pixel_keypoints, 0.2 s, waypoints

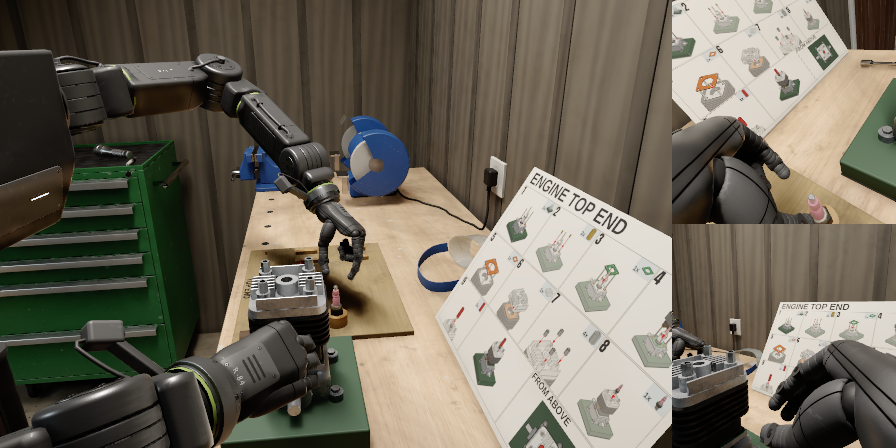R -63 130 477, -2 31 95, 85 -49 18, 11, tips 13 27 105, 18 51 105, 3 51 105, -10 52 102, -23 53 92. L 5 79 812, -13 99 1, -91 -12 40, 20, tips 13 -17 105, 13 -62 105, 5 -37 63, -8 -34 55, -18 -33 50. Base. Camera 462, -4 -94 -35

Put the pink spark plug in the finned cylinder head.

R418683500i500501500m500500500r500500500l500500500 L511468501492572500511576503t500500500i500500500m500500500r500499500l500500500 B500500500
